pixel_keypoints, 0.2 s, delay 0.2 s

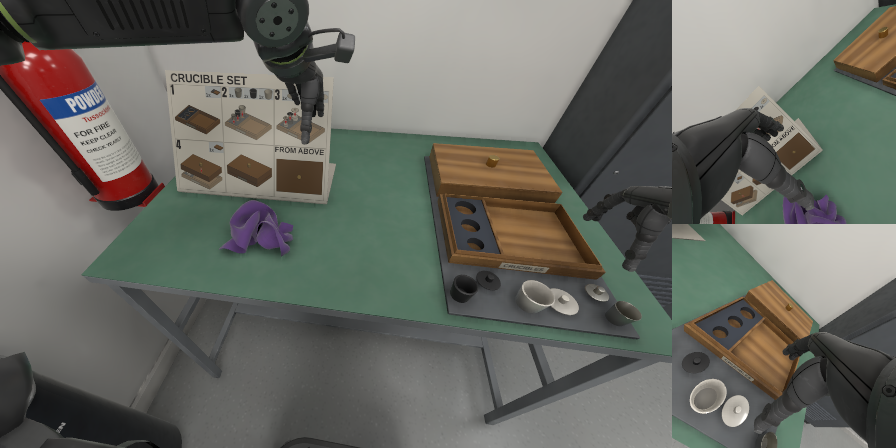R 413 20 404, 0 70 72, 15 -71 69, 81, tips 13 -10 103, 20 87 105, 5 89 105, -8 34 56, -18 32 51. L -40 -168 450, 0 70 72, -15 71 -69, 81, tips 13 10 103, 18 -89 104, 3 -90 105, -11 -90 102, -24 -88 86. Base. Camera 475, 0 -70 -72

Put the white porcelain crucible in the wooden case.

R831436522784566528742500508t500508501i500493501m500492500r501500501l500501499 L470222500468371500481330500 B500500500
